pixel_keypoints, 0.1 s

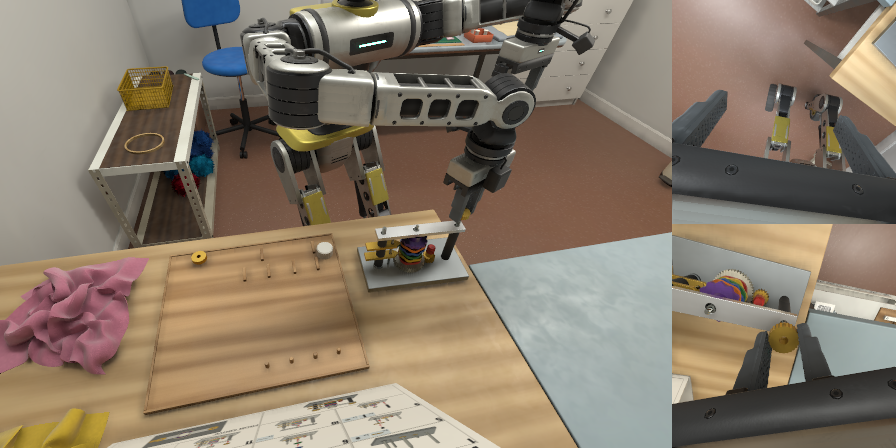R 234 -25 629, -2 71 71, 81 -40 43, 28. L 363 -259 719, -2 71 71, -84 37 -40, 110. Base. Camera 571, 2 -71 -71

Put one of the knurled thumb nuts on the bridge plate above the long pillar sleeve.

R645398504620483513628477494
